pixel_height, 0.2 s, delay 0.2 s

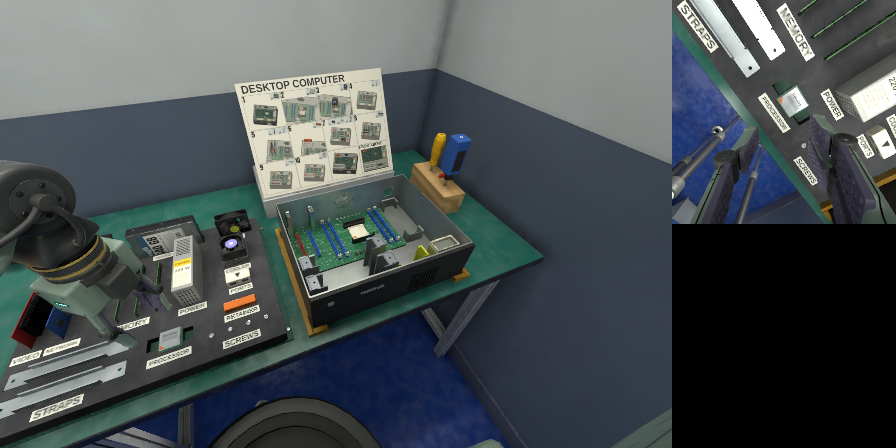R -309 401 198, 0 100 0, 21 0 98, 50. Base. Camera 513, 0 69 72, 100 0 0

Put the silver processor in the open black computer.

R145321096500535500500 B500500500
